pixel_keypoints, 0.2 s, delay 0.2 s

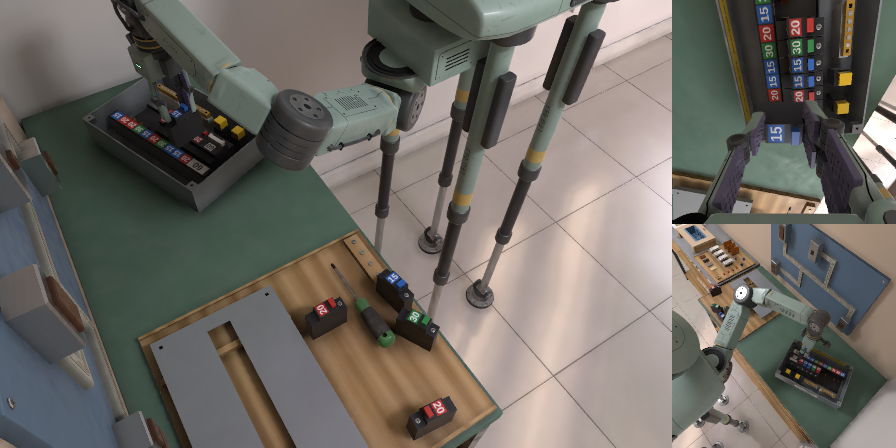R -320 -234 1092, 2 60 80, 69 -59 43, 39. Base. Camera 923, -1 -60 -80

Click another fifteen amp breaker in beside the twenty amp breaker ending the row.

R299209548307295545325277542
